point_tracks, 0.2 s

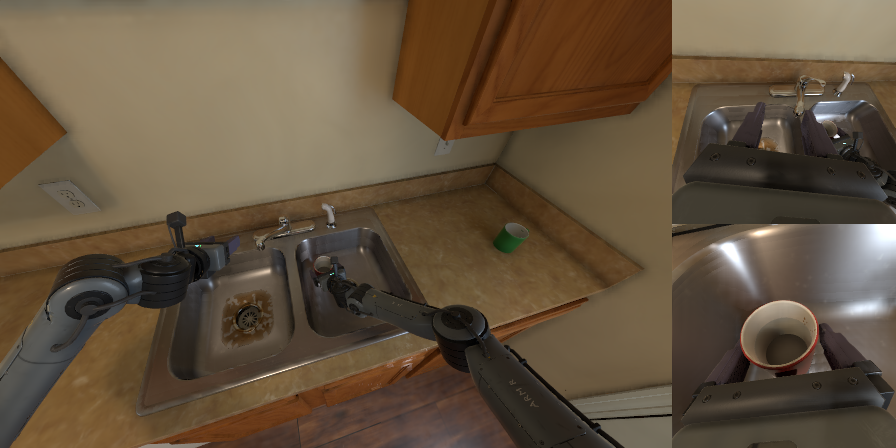R -49 184 916, -37 -20 91, 90 -31 29, 94. L -286 46 570, -2 -22 97, 100 -1 2, 52. Base. Head -11 47. Camera 1631, 0 -68 -73
0: (333.5, 280.9, 0.807)
1: (309.9, 273.4, 0.899)
2: (335.5, 263.0, 0.933)
10: (194.4, 259.1, 0.453)
11: (236.6, 240.8, 0.570)
12: (208.1, 241.3, 0.569)
base: (0.000, 0.000, 0.000)
head: (-0.200, 0.819)

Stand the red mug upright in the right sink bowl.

0: (334.6, 281.9, 0.796)
1: (310.6, 274.3, 0.889)
2: (336.5, 263.7, 0.922)
10: (194.5, 259.1, 0.453)
11: (236.7, 240.8, 0.570)
12: (208.2, 241.3, 0.569)
head: (-0.199, 0.819)
